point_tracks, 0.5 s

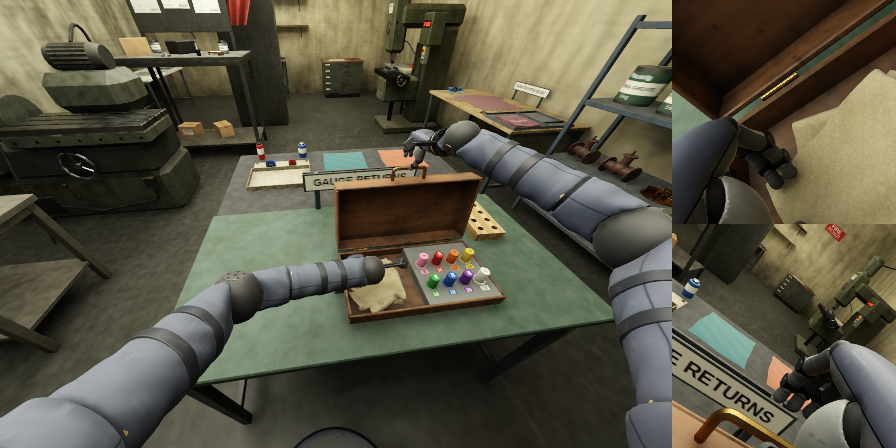R 231 -199 697, -5 39 92, -12 -92 38, 35, tips 15 22 124, 21 72 126, 4 72 125, -13 72 122, -27 74 109. L 79 186 776, 0 73 69, 22 67 -71, 34, tips 14 -20 124, 23 -70 125, 6 -69 125, -10 -40 66, -21 -39 59. Base. Head 0 42. Camera 682, 0 -74 -67
0: (425.5, 129.0, 0.587)
1: (411.3, 166.2, 0.687)
2: (407.0, 151.9, 0.708)
3: (0.015, 0.022, 0.124)
4: (0.021, 0.072, 0.126)
5: (0.004, 0.072, 0.125)
6: (-0.013, 0.072, 0.122)
7: (-0.027, 0.074, 0.109)
10: (360.4, 254.8, 0.694)
11: (360.1, 283.4, 0.757)
12: (355.5, 270.2, 0.795)
13: (0.014, -0.020, 0.124)
14: (0.023, -0.070, 0.125)
15: (0.006, -0.069, 0.125)
16: (-0.010, -0.040, 0.066)
17: (-0.021, -0.039, 0.059)
base: (0.000, 0.000, 0.000)
head: (0.003, 0.733)

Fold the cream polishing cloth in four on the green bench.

0: (425.3, 129.0, 0.588)
1: (411.2, 166.1, 0.688)
2: (406.9, 152.0, 0.709)
4: (0.021, 0.071, 0.126)
10: (360.3, 255.6, 0.698)
11: (359.3, 283.0, 0.764)
12: (355.4, 271.6, 0.797)
13: (0.015, -0.020, 0.124)
14: (0.023, -0.062, 0.125)
15: (0.006, -0.060, 0.125)
16: (-0.010, -0.040, 0.067)
17: (-0.020, -0.039, 0.060)
head: (0.005, 0.733)
